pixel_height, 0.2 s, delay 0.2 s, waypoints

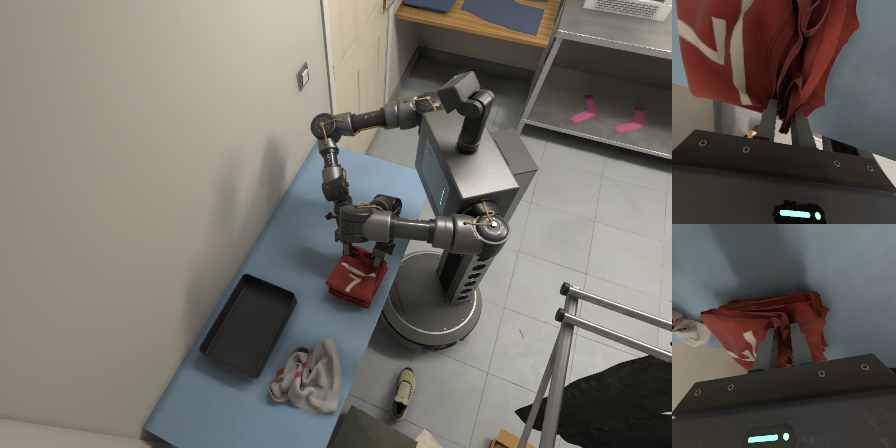R -42 1475 772, 5 91 -42, 42 36 83, 19. L 72 1476 717, -18 96 -22, 39 28 88, 19. Base. Camera 1573, -5 85 52, 100 6 0

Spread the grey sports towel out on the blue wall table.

R348249098507499497507 L377260097505500498507 B500500500
